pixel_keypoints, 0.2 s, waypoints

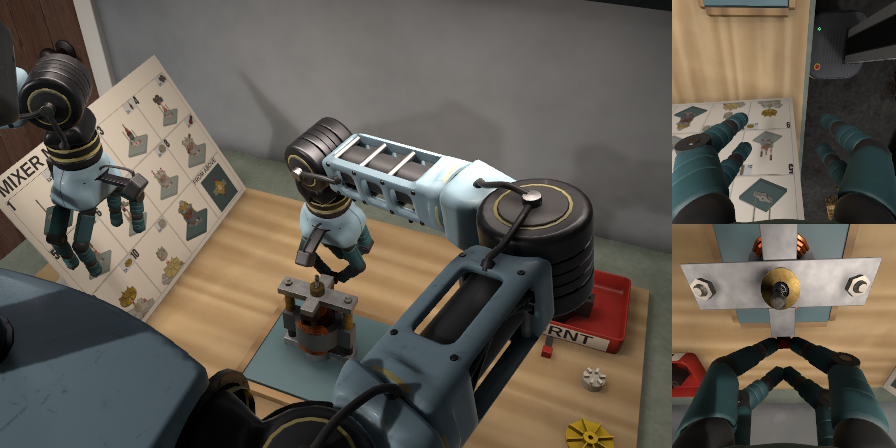R 5 56 941, 10 63 77, -91 -25 32, 9, tips 18 -12 130, 19 13 130, -19 5 130, -19 -6 130. L -306 23 867, 2 77 64, -39 59 -70, 74, tips 18 45 131, 19 -45 131, -19 -45 131, -19 45 131. Base. Camera 780, -1 -77 -64

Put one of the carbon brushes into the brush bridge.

R491483490505566493493560490t500508497i500487494m500488494r500512494 L246413500246560498293492502t500500500i500500500m500500500 B500500500
